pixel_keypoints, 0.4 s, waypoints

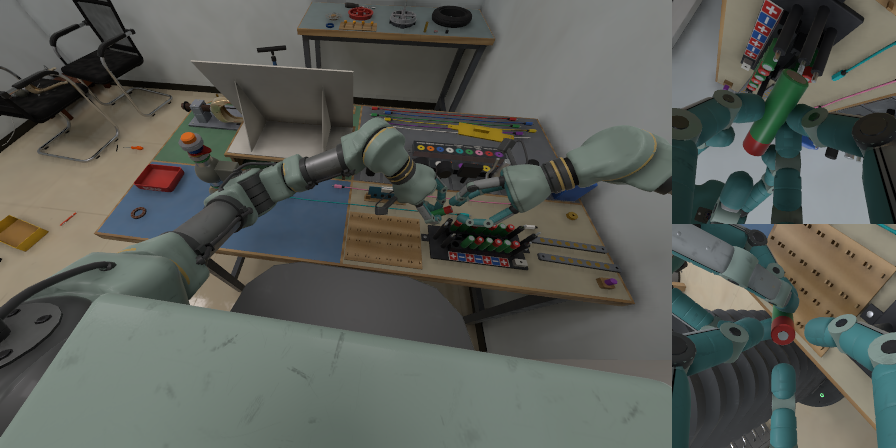R 283 -40 510, -70 29 65, 70 45 55, 32, tips 0 -24 146, 21 12 146, -21 12 147. L 242 -37 543, 70 45 56, -54 -19 82, 10, tips 0 11 144, 20 -11 146, -6 0 145. Base. Camera 616, 0 -51 -86

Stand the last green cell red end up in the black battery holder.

R674444530609469532617482518t500506500i495496501m506496500 L573435500595475492602476508t500493496i484510492m515504491 B500500500
